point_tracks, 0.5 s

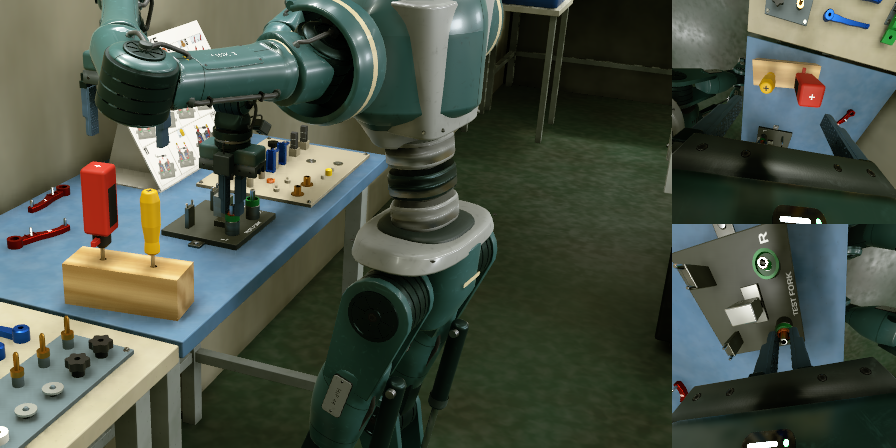R -188 -30 1795, -5 91 40, 93 19 -31, 17. L -311 -136 1472, -4 92 39, -93 -17 32, 110. Base. Camera 734, 4 -92 -39
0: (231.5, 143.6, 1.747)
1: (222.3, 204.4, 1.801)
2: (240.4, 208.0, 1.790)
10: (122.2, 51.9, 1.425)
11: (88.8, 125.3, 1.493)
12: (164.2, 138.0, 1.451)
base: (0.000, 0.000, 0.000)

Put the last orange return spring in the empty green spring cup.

0: (231.5, 140.4, 1.745)
1: (219.8, 200.9, 1.800)
2: (242.9, 205.5, 1.786)
